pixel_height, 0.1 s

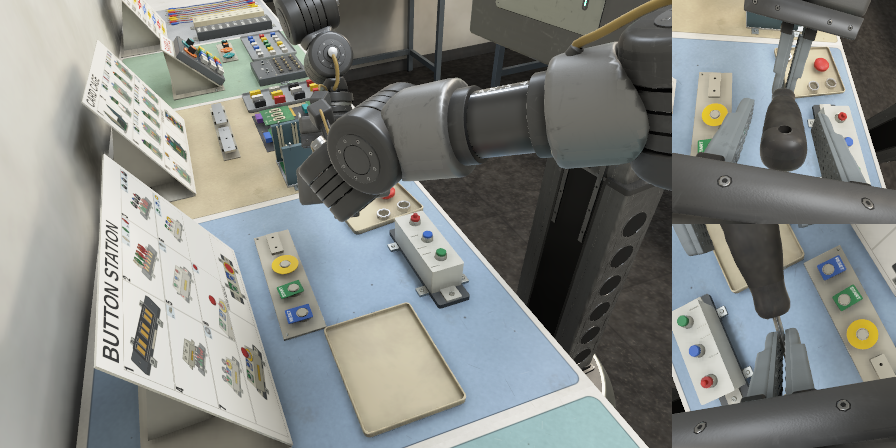R -27 449 654, 3 84 -54, -100 -1 -7, 5. L -22 394 581, -5 60 80, 100 0 7, 54. Base. Camera 617, -5 62 78, 100 8 0

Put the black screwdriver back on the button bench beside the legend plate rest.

R339188168501500500495 L341184254500500500500 B500500500
